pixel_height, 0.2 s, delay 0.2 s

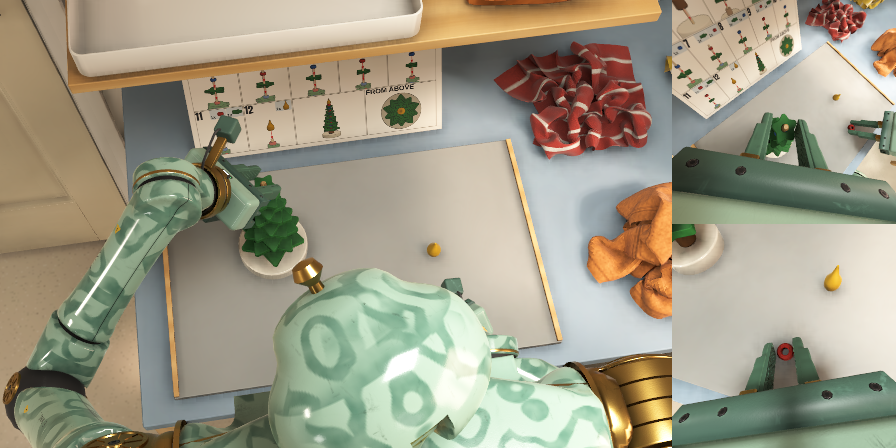R 138 1304 414, -34 77 54, 84 0 54, 23. L -97 1086 534, 45 77 46, 71 0 -71, 30. Base. Camera 1333, 0 92 40, 100 0 0

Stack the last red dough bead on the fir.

R421315028500500500497 L261186232500500500511
